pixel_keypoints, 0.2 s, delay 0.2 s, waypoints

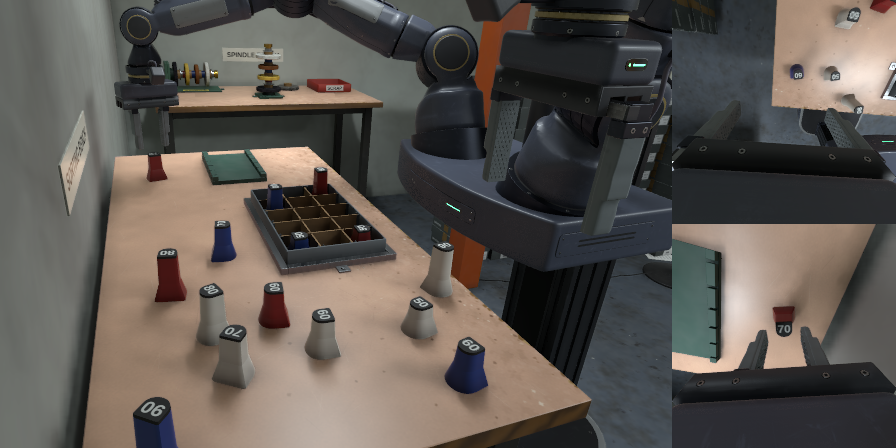R -383 -173 1033, -4 91 41, -77 23 -59, 42. L 171 -28 413, -4 91 41, -35 -40 85, 110. Base. Camera 364, 5 -91 -41

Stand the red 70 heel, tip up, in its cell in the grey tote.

R311303506332387506303392506 L738220499 B500500500
